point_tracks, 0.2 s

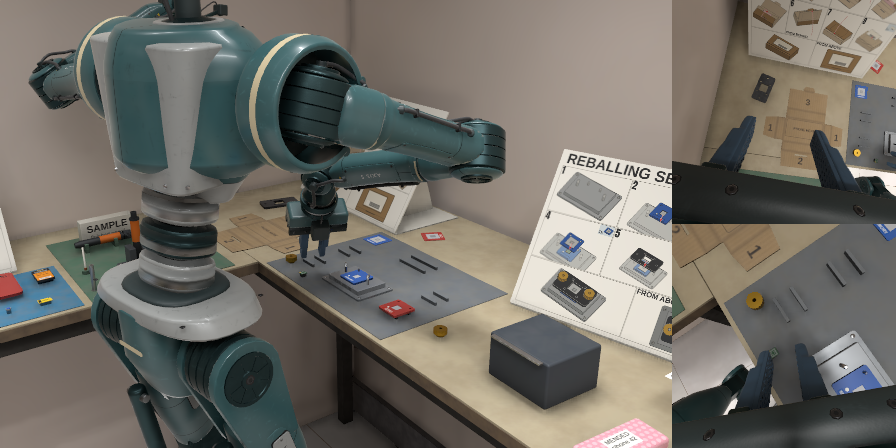R -46 51 1497, -10 68 73, 97 -8 21, 25. L -245 -322 1710, 45 71 54, 51 29 -81, 60. Base. Camera 638, -2 -93 -35
0: (316.8, 206.8, 1.410)
1: (300.4, 249.9, 1.493)
2: (322.9, 247.9, 1.502)
10: (197.4, 35.8, 1.645)
11: (233.7, 83.1, 1.678)
12: (219.5, 78.1, 1.742)
base: (0.000, 0.000, 0.000)

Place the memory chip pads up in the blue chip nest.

0: (316.5, 207.0, 1.416)
1: (296.4, 250.1, 1.495)
2: (317.9, 246.7, 1.511)
10: (197.3, 36.0, 1.645)
11: (233.6, 83.4, 1.677)
12: (219.5, 78.4, 1.742)
